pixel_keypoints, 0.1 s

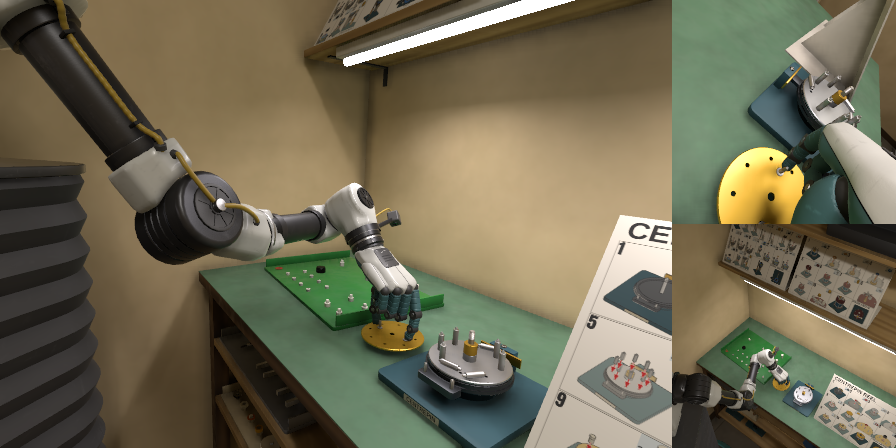R 99 176 655, -4 98 18, 64 16 -75, 39, tips 15 10 125, 15 82 125, 6 45 63, -10 43 56, -22 42 51. Base. Camera 323, 4 -98 -19

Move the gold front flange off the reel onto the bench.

R560550500546642491566655509t501511499i501490500m500499500r500500500l501499501
